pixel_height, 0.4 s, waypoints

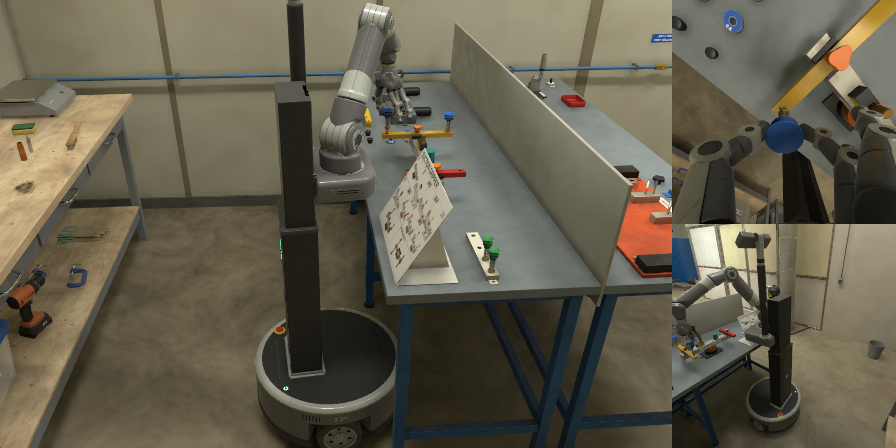R 202 854 2323, 2 100 -2, 70 -3 -71, 35, tips 0 -30 175, 30 96 176, 0 28 177, -30 95 176. Base. Camera 1078, -1 51 86, 100 1 0

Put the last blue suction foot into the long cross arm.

R387111223501500500485t500523492i500500500m500465485r500500500 B500500500
